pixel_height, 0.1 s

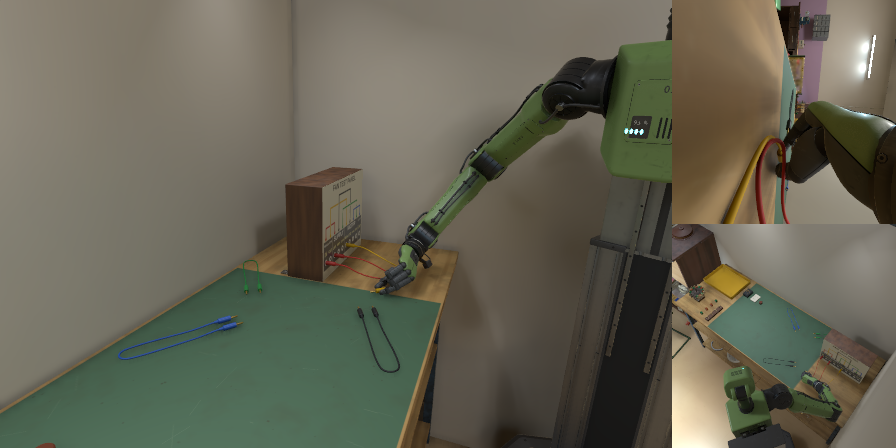R 126 470 985, -81 54 -22, 17 -14 -97, 8, tips 10 31 124, 15 64 125, 7 43 74, -10 40 66. Base. Camera 478, 0 28 96, 100 -1 0

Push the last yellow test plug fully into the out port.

R381288008500500499501t510499501i500500501m499500500r500500500 B500500500
